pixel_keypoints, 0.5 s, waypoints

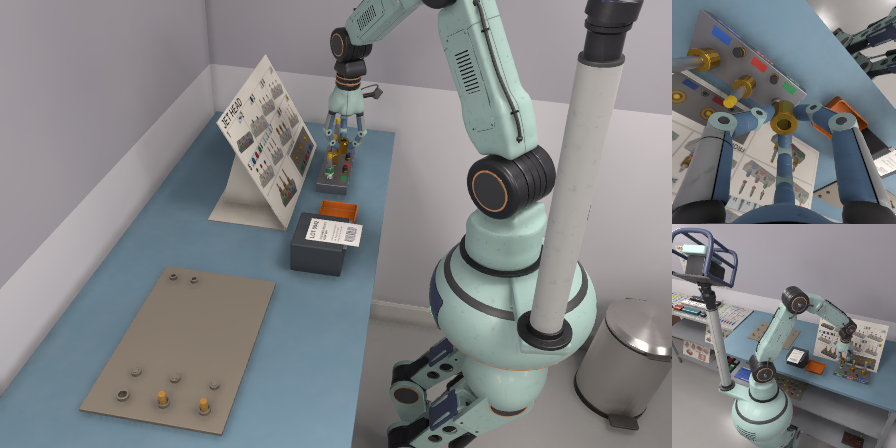R 18 -208 1400, -6 80 60, 1 60 -80, 25, tips 0 -20 146, 18 10 146, -17 11 146. Base. Camera 807, 6 -80 -60

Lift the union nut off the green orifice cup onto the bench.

R532337523529395517524403527t500512494i484491491m517490491
